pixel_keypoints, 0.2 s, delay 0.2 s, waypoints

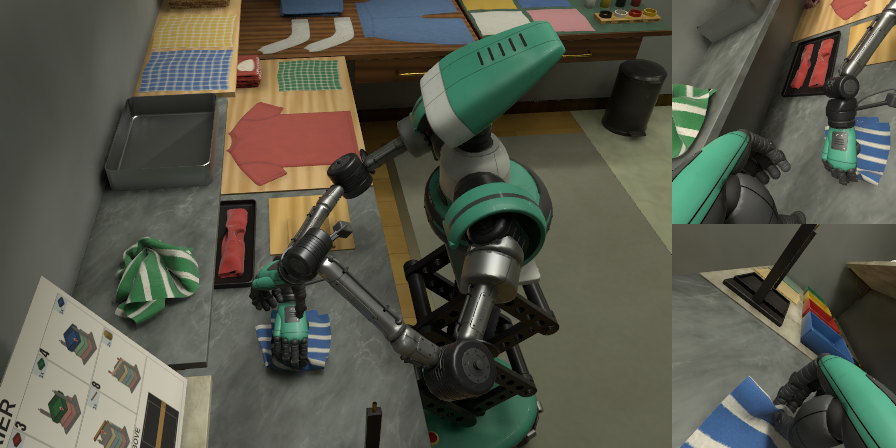R -81 313 1419, 2 89 46, 6 46 -89, 0, tips 14 43 123, 21 57 125, 4 57 124, -12 53 122, -27 55 109. L -93 156 1183, 9 80 60, 74 35 -57, 45, tips 15 -17 124, 21 -77 125, 4 -77 125, -13 -77 122, -28 -79 110. Base. Camera 1210, 0 -75 -66

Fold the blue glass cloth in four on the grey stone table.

R462646492465701498465710499t503510496i499492497m500497498r500500500l500500500 L442548501464631499439608502t500500500i500500500m500502500r500500500l500500500 B500500500
